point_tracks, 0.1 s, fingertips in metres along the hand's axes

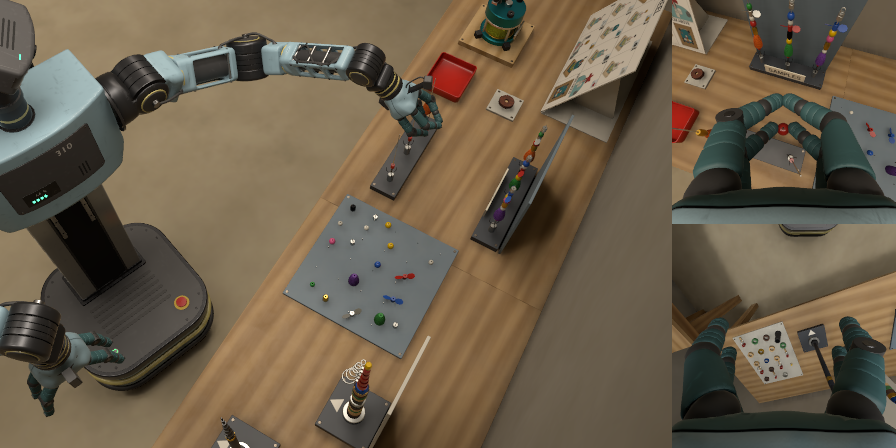R -423 248 1100, -5 46 89, 75 -57 34, 112, tips 19 -66 131, 19 66 131, -19 66 131, -19 -66 131. L 212 -222 1501, 68 47 56, -21 86 -47, 0, tips 19 5 131, 19 -8 130, -19 -14 131, -19 12 131. Base. Camera 2239, 5 -46 -88
0: (53.2, 352.9, 0.994)
1: (41.0, 400.7, 1.078)
2: (111.6, 348.7, 1.122)
3 thumb: (0.019, -0.066, 0.131)
4 index: (0.019, 0.066, 0.131)
5 middle: (-0.019, 0.066, 0.131)
6 ring: (-0.019, -0.066, 0.131)
10: (395.7, 92.5, 1.434)
11: (429.0, 127.2, 1.496)
12: (430.2, 120.1, 1.505)
13 thumb: (0.019, 0.005, 0.131)
14 index: (0.019, -0.008, 0.130)
15 middle: (-0.019, -0.014, 0.131)
16 ring: (-0.019, 0.012, 0.131)
base: (0.000, 0.000, 0.000)

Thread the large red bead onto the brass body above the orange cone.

0: (53.3, 352.7, 0.994)
1: (41.0, 400.5, 1.078)
2: (111.6, 348.6, 1.122)
10: (398.6, 61.4, 1.460)
11: (430.2, 98.6, 1.520)
12: (432.1, 91.9, 1.529)
13 thumb: (0.019, 0.003, 0.130)
14 index: (0.019, -0.004, 0.129)
15 middle: (-0.019, -0.008, 0.129)
16 ring: (-0.019, 0.006, 0.129)
